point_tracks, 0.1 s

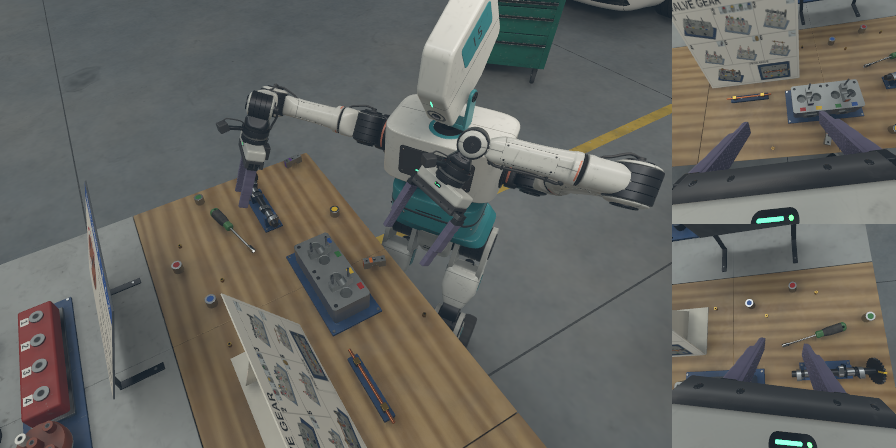R -257 -79 1193, -29 81 51, -29 -59 76, 69. L 163 38 998, -45 79 42, -51 -62 60, 128. Base. Camera 1025, -5 -68 -73
0: (249.2, 155.3, 1.132)
1: (243.0, 203.2, 1.159)
2: (239.0, 185.7, 1.227)
10: (435.2, 196.9, 0.947)
11: (387.6, 219.7, 1.042)
12: (426.9, 261.1, 0.953)
base: (0.000, 0.000, 0.000)

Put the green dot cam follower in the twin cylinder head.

0: (237.9, 156.0, 1.160)
1: (231.0, 200.0, 1.202)
2: (233.4, 185.6, 1.258)
10: (435.2, 197.0, 0.947)
11: (387.6, 219.7, 1.042)
12: (426.9, 261.2, 0.953)
